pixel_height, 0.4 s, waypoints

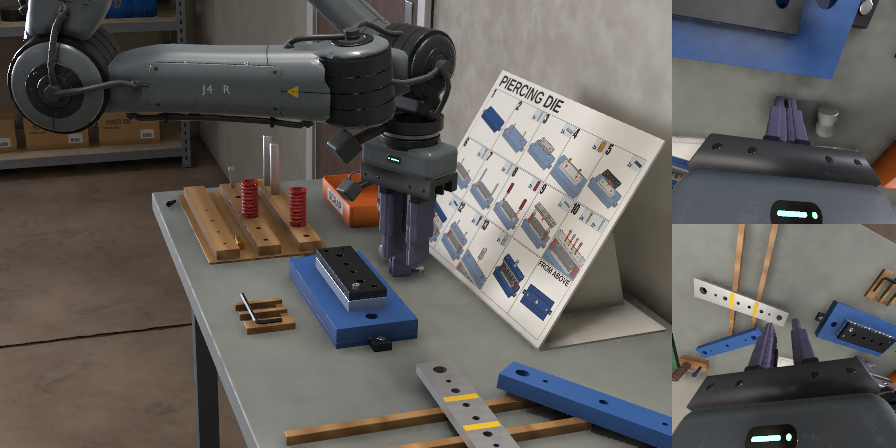R 82 420 1035, 0 100 0, -73 0 68, 23. L 103 592 1387, 0 100 0, -25 0 97, 4. Base. Camera 605, 0 35 94, 100 -1 0

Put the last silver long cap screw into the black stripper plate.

L399257026500500500496 B500500500
